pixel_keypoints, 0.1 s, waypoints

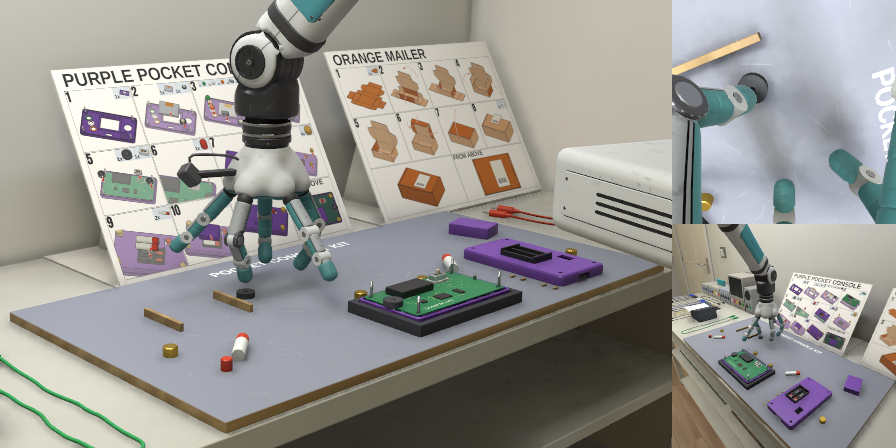R -87 48 1330, -2 97 25, 50 -20 84, 73, tips 0 -44 147, 112 -36 130, 26 36 146, -26 36 147, -113 -36 129. Base. Camera 424, 2 -97 -25

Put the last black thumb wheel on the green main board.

R428416497415568503440547492t500512486i502499498m493490487r507490486l500500499 B500500500
